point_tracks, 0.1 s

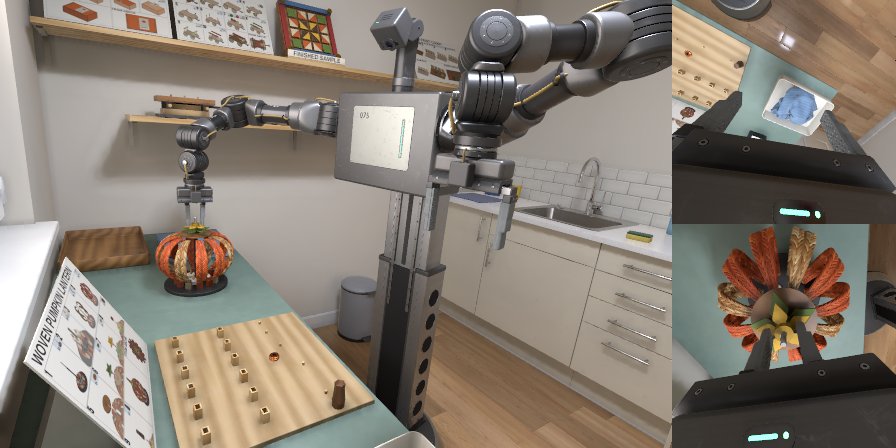R -487 -7 1324, -7 96 27, 90 -5 43, 33. L 206 13 621, -7 96 26, 70 23 -67, 110. Base. Camera 598, 7 -96 -25
0: (193.6, 186.7, 1.292)
1: (186.3, 221.3, 1.312)
2: (202.6, 220.5, 1.335)
10: (473.4, 156.3, 0.591)
11: (501.2, 241.2, 0.577)
12: (426.9, 221.7, 0.665)
base: (0.000, 0.000, 0.000)

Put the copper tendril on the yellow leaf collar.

0: (193.5, 184.9, 1.290)
1: (186.2, 219.5, 1.310)
2: (202.5, 218.7, 1.334)
10: (473.5, 156.3, 0.590)
11: (501.3, 241.2, 0.577)
12: (426.9, 221.7, 0.665)
